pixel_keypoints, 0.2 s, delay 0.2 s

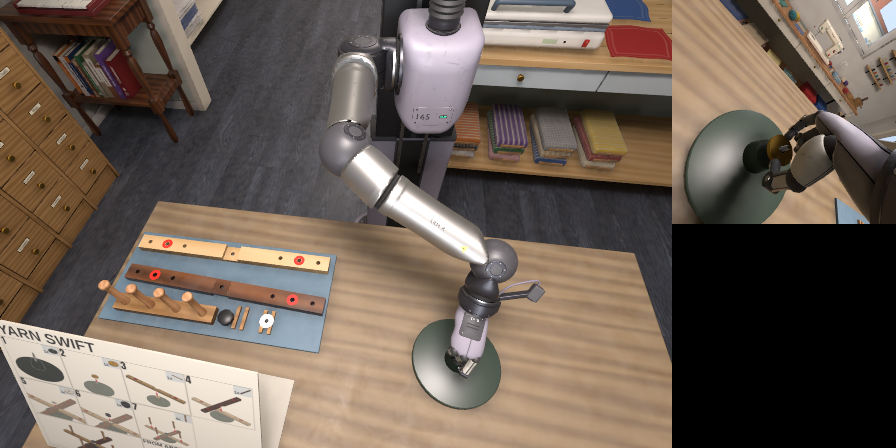R 233 236 656, 5 56 83, -36 79 -50, 20, tips 13 17 91, 14 61 92, 5 38 53, -9 36 47. Base. Camera 756, -5 -56 -83

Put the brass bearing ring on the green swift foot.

R641665529624685519622704530t499509497i502488496m500500500r500500500 B500500500
